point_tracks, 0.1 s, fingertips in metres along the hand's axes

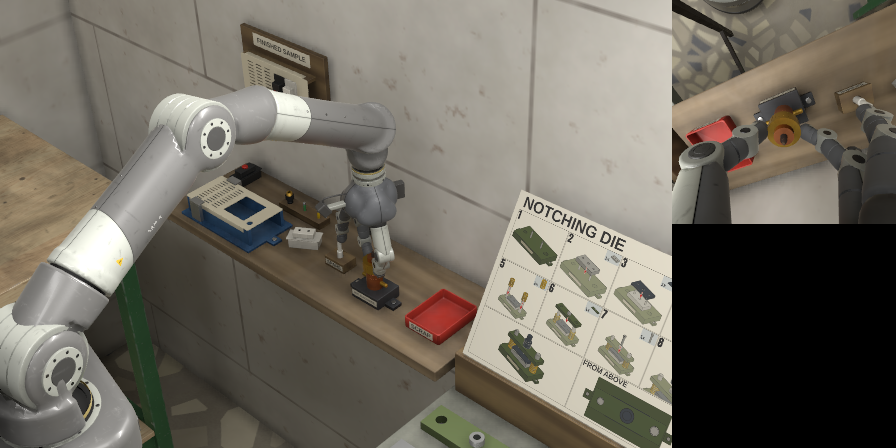R 70 62 2085, 6 81 58, -32 -53 78, 36, tips 0 -31 175, 30 94 176, 0 28 178, -30 95 176. Base. Camera 1350, -6 -81 -58
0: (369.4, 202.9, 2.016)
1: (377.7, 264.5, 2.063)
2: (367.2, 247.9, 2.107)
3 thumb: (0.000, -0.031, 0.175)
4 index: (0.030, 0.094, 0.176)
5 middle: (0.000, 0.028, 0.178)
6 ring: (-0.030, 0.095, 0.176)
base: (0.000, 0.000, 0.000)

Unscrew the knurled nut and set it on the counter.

0: (369.8, 203.0, 2.015)
1: (380.9, 260.3, 2.072)
2: (364.8, 252.0, 2.097)
3 thumb: (0.000, -0.017, 0.171)
5 middle: (0.000, 0.007, 0.171)
